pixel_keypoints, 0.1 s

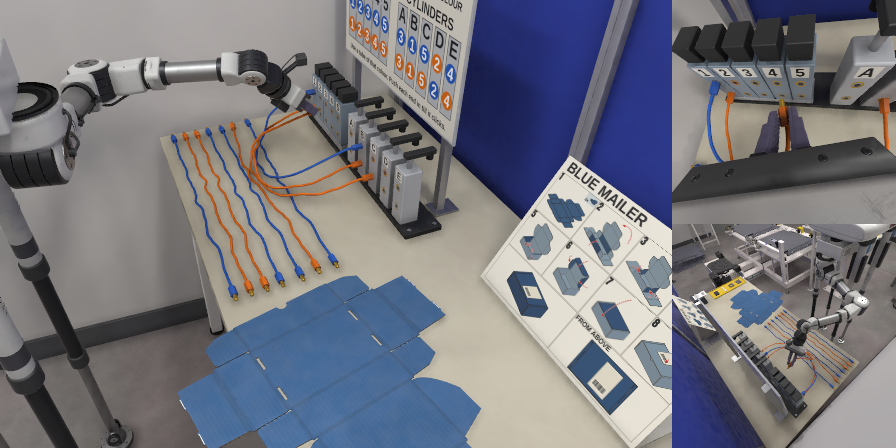R -67 -298 1483, 54 26 80, 63 50 -59, 14. Base. Camera 847, 0 -78 -63

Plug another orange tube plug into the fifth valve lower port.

R449309512476339504480344509
